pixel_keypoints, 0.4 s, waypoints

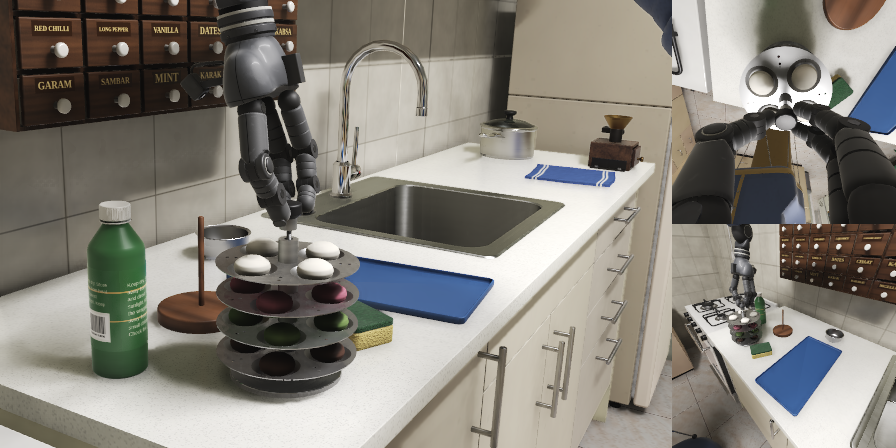R -56 -25 851, 20 96 18, 28 -23 93, 21, tips 0 -22 176, 15 21 178, -15 21 178. Camera 1307, 4 -97 -25

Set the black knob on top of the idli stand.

R425313502444479510453472494t500509497i500492498m500494498
